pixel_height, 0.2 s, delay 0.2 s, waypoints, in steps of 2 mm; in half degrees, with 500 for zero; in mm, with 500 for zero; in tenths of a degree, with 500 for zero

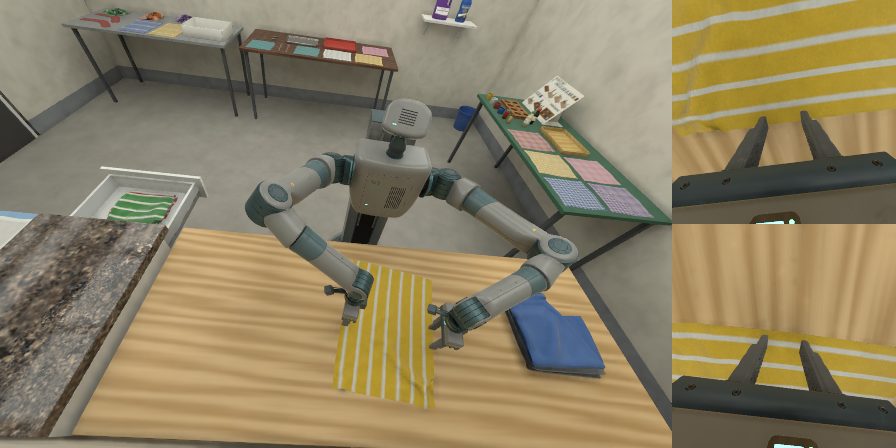R 137 911 315, 0 100 0, 21 0 98, 54. L 451 912 246, 0 100 1, 21 -1 98, 56. Base. Camera 1752, 8 77 63, 99 -11 0

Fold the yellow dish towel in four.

R346314414500501500501 L431337413500500500500 B500500500
